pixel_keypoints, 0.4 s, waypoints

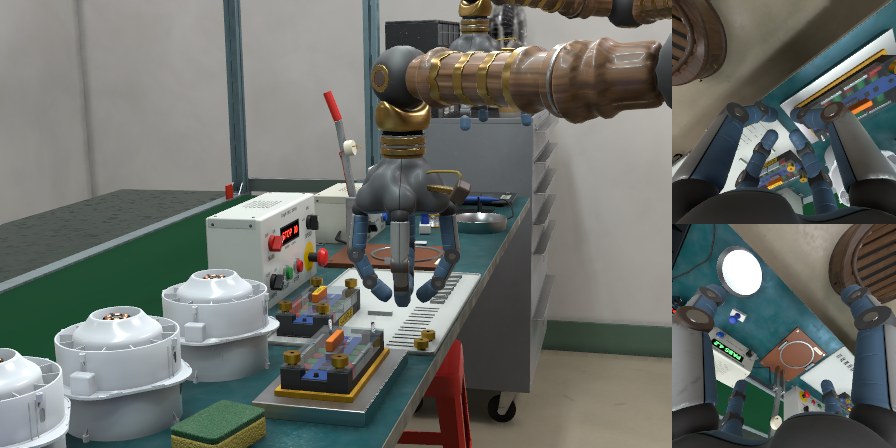R 299 -227 1976, 3 98 19, -32 18 -93, 195, tips 0 -110 179, 109 0 179, 0 109 179, -109 0 179. L 92 88 1241, 2 98 18, -15 18 -97, 33, tips 0 26 179, 26 0 179, 0 -26 179, -26 -1 179. Base. Camera 426, -3 -98 -18

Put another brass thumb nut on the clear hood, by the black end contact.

R637257500t500500500m500500500r500500500 L588472556591602557587589555t500499500i500501500m500500500r500500500 B500500500
